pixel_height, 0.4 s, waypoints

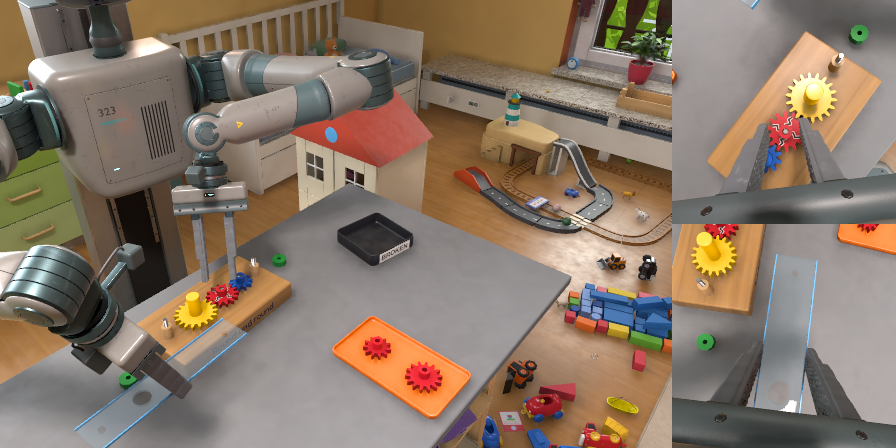R -246 613 531, 24 92 31, 79 0 -61, 53. L -222 639 798, 5 93 -37, -99 0 -13, 39. Base. Camera 738, 0 55 83, 100 1 0

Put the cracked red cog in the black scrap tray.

R166376125500500500495 L220286068 B500500500
